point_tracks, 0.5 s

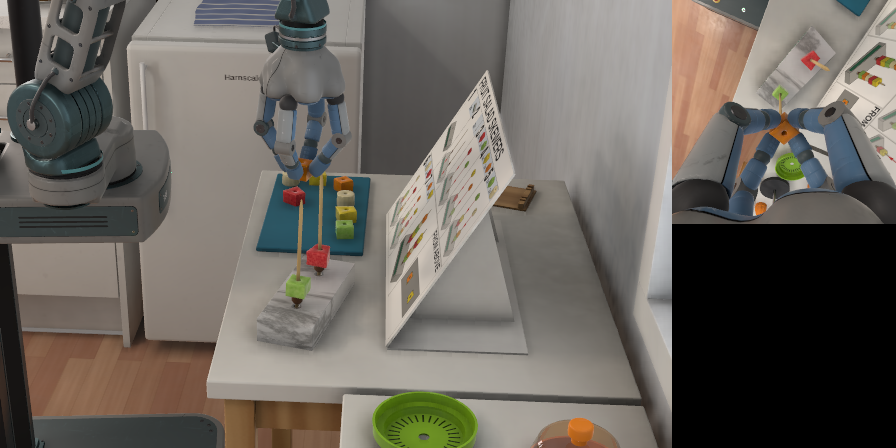R -45 -82 1471, -2 90 44, 94 17 -30, 19, tips 0 -18 157, 19 0 158, 0 20 158, -20 0 157. Base. Camera 810, 2 -90 -43
0: (301.3, 72.9, 1.418)
1: (286.6, 157.9, 1.477)
2: (314.4, 162.6, 1.465)
3: (0.000, -0.018, 0.157)
4: (0.019, 0.000, 0.158)
5: (0.000, 0.020, 0.158)
6: (-0.020, 0.000, 0.157)
base: (0.000, 0.000, 0.000)

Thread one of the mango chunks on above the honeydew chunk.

0: (304.9, 91.4, 1.395)
1: (295.8, 178.7, 1.450)
2: (313.8, 181.1, 1.444)
3: (0.000, -0.012, 0.155)
4: (0.011, 0.000, 0.154)
5: (0.000, 0.012, 0.154)
6: (-0.014, 0.000, 0.154)
